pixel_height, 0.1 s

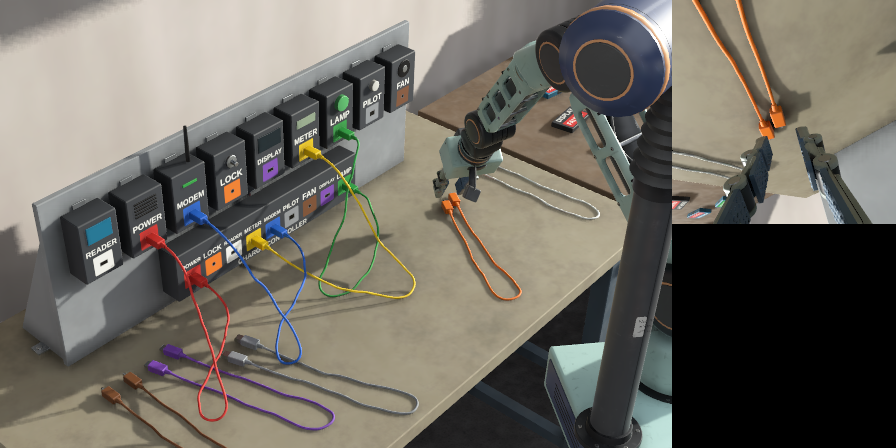R 218 1142 1722, -14 82 56, -97 0 -24, 32. Base. Camera 1209, 0 58 81, 100 0 0

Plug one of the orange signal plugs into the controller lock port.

R449188060500501500490 B500500500
